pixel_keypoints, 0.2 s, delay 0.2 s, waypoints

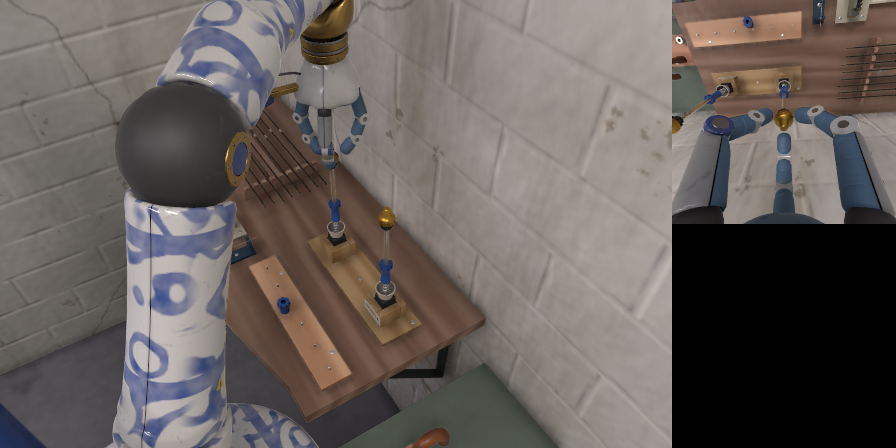R -7 -109 784, 4 72 70, 9 -70 71, 30, tips 0 -23 146, 20 11 147, -20 11 146. Camera 699, -5 -71 -70

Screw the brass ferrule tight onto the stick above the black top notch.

R490281505507402508482380500t500501500i501500500m500500500
